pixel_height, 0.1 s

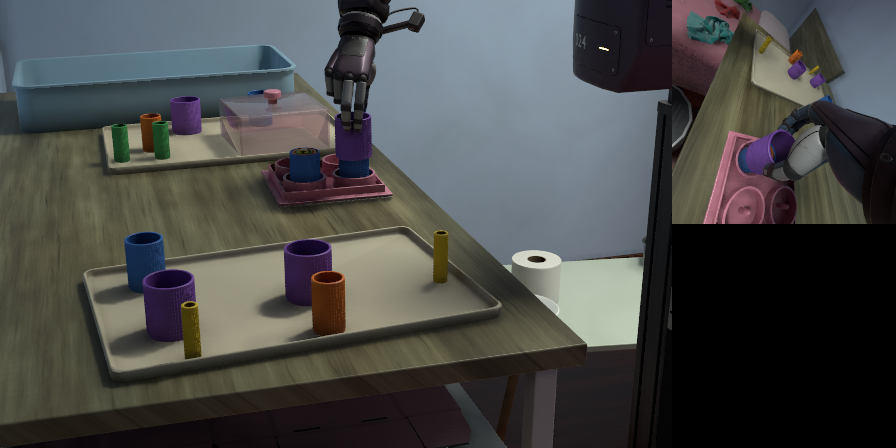R 23 361 1434, -6 100 3, -22 1 -97, 46, tips 13 9 105, 20 66 105, 5 68 105, -8 35 47, -18 35 42. Base. Camera 475, -1 34 94, 100 2 0

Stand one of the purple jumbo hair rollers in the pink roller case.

R356122108500500500485t499513499i499496500m500493498r500500500l500500500 B500500500
